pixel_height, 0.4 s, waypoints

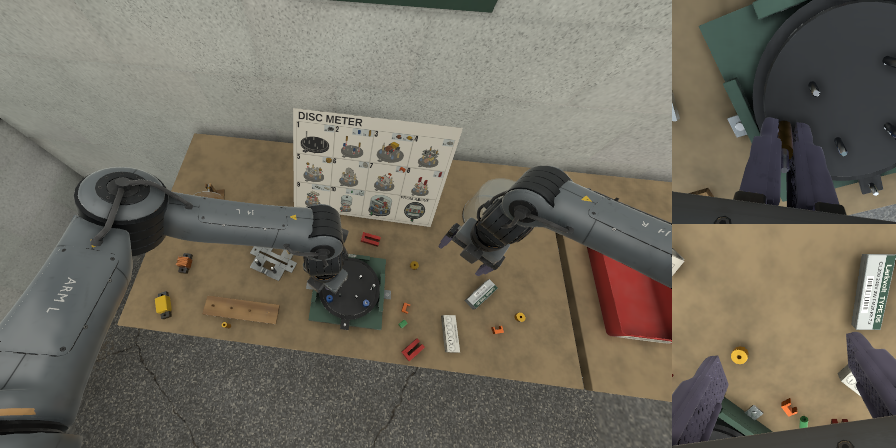R 307 697 225, 0 100 0, 75 0 -66, 94. L -25 770 180, 0 100 0, 80 0 -61, 12. Base. Head 7 66. Camera 835, 0 91 41, 100 0 0

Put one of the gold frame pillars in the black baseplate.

R462255138 L326281064500500500515 B500500500
